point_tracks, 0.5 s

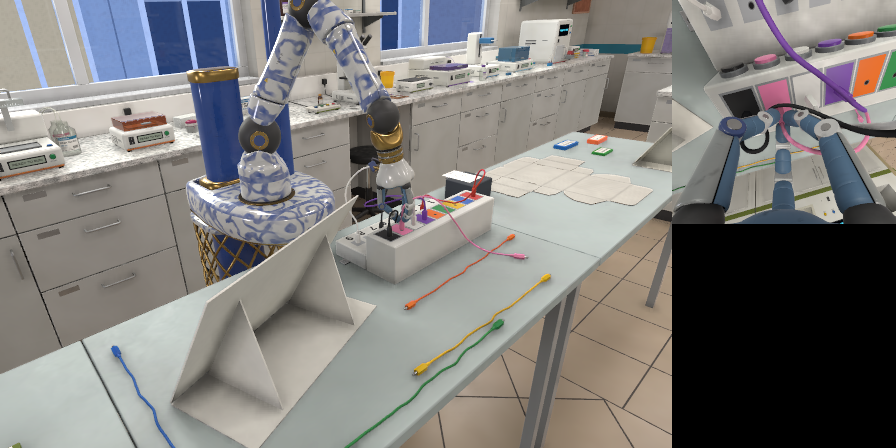R 166 -22 1080, 24 87 43, 97 -21 -11, 5, tips 0 -14 148, 7 3 147, -8 3 147. Base. Camera 593, -4 -90 -42
0: (392.8, 169.7, 1.029)
1: (396.9, 215.4, 1.082)
2: (406.6, 213.3, 1.079)
3: (0.000, -0.014, 0.148)
4: (0.007, 0.003, 0.147)
5: (-0.008, 0.003, 0.147)
base: (0.000, 0.000, 0.000)

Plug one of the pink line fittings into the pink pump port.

0: (392.3, 170.3, 1.030)
1: (397.2, 215.8, 1.082)
2: (405.4, 214.0, 1.080)
3: (0.000, -0.006, 0.144)
4: (-0.001, -0.001, 0.143)
5: (0.000, 0.000, 0.142)
